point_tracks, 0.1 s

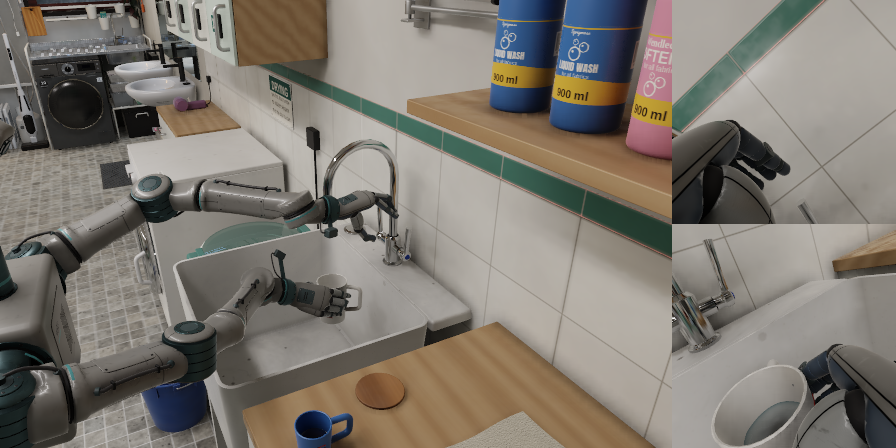R -11 183 1390, 40 15 90, 89 19 -42, 70, tips 15 5 123, 21 91 122, 4 89 123, -13 86 119, -28 86 105. L 110 3 1259, 59 55 59, -67 74 -2, 63, tips 15 -10 122, 21 -85 123, 4 -92 124, -12 -86 120, -27 -87 105. Camera 1593, -3 -90 -44
0: (310.6, 291.5, 1.282)
1: (315.9, 288.6, 1.409)
2: (346.3, 297.1, 1.371)
3: (0.015, 0.005, 0.123)
4: (0.021, 0.091, 0.122)
5: (0.004, 0.089, 0.123)
6: (-0.013, 0.086, 0.119)
7: (-0.028, 0.086, 0.105)
10: (352.4, 194.4, 1.188)
11: (369.6, 237.1, 1.258)
12: (393.1, 211.1, 1.260)
13: (0.015, -0.010, 0.122)
14: (0.021, -0.085, 0.123)
15: (0.004, -0.092, 0.124)
16: (-0.012, -0.086, 0.120)
17: (-0.027, -0.087, 0.105)

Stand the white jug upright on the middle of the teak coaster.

0: (310.5, 291.1, 1.281)
1: (318.3, 289.0, 1.405)
2: (343.6, 296.0, 1.374)
3: (0.016, 0.037, 0.117)
4: (0.021, 0.073, 0.123)
5: (0.004, 0.080, 0.122)
6: (-0.012, 0.081, 0.119)
10: (350.1, 183.9, 1.167)
11: (367.3, 227.8, 1.237)
12: (390.7, 202.7, 1.239)
14: (0.021, -0.085, 0.124)
15: (0.004, -0.086, 0.123)
